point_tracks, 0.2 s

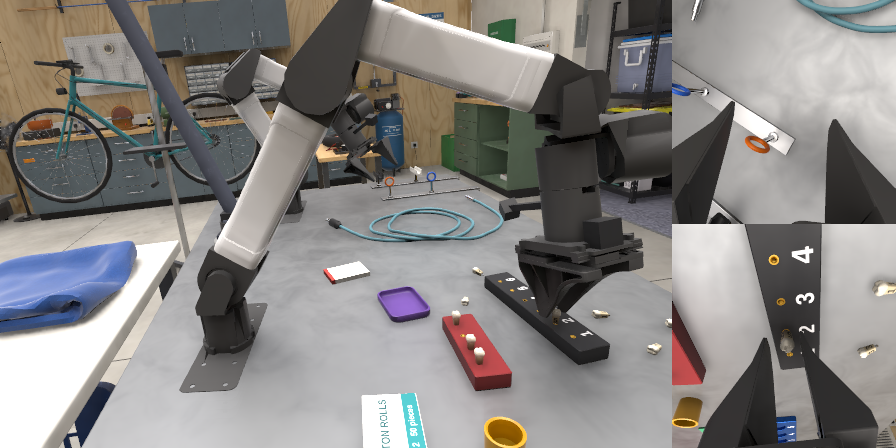R 265 100 511, 16 98 11, 96 -18 22, 24. L 125 -143 1097, 59 81 2, -79 58 -21, 75. Camera 326, -9 -94 -32
0: (540.7, 207.9, 0.498)
1: (535.9, 308.3, 0.506)
2: (566.3, 300.3, 0.516)
10: (355.4, 131.9, 1.095)
11: (368.4, 178.8, 1.087)
12: (395.8, 158.8, 1.108)

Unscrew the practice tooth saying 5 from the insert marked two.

0: (551.5, 207.6, 0.499)
1: (533.7, 305.2, 0.515)
2: (571.8, 304.3, 0.509)
10: (355.4, 131.9, 1.095)
11: (368.4, 178.8, 1.087)
12: (395.8, 158.8, 1.107)
